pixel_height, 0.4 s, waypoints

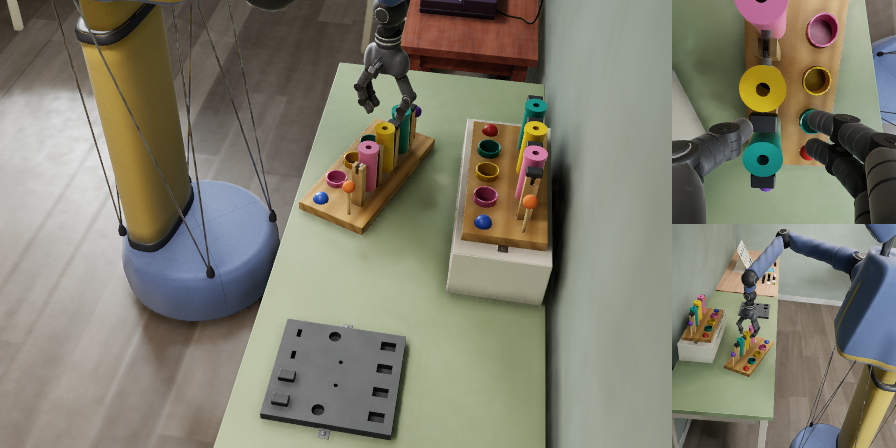R 125 1152 1570, 0 100 -1, -85 1 53, 53, tips 0 -43 180, 15 32 178, -15 33 178. Base. Camera 1353, 0 70 71, 100 -1 0

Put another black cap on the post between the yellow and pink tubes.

R373115234500495501492t500509497i500500500m500500500
